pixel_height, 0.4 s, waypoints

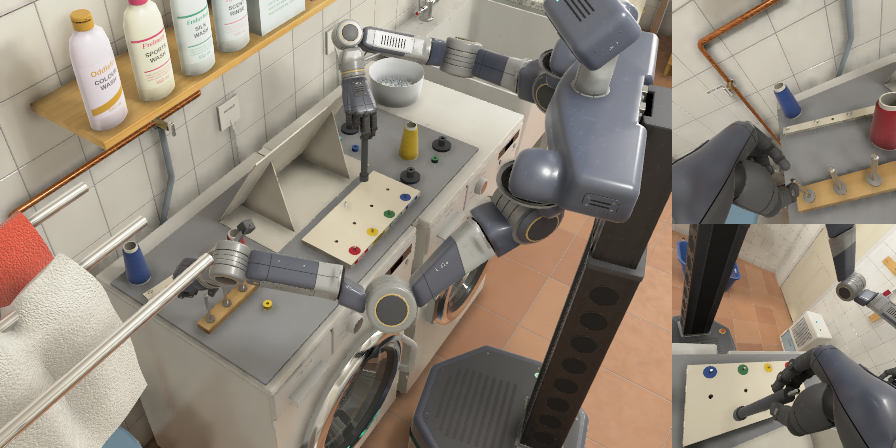R 72 1007 1362, 0 100 0, 27 0 -96, 9, tips 16 36 124, 24 60 125, 6 60 126, -10 42 56, -22 42 51. L -279 1098 930, 4 98 21, 91 5 -42, 8, tips 15 -30 124, 15 -63 126, 6 -44 74, -10 -41 66, -21 -39 60. Base. Camera 1229, 0 70 72, 100 0 0

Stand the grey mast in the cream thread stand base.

R348147212500460501491t502520493i498491497m500490496r500500500l501499501 L203288131500500500499t500500500i500500500m500500500r500500500l500500500 B500500500
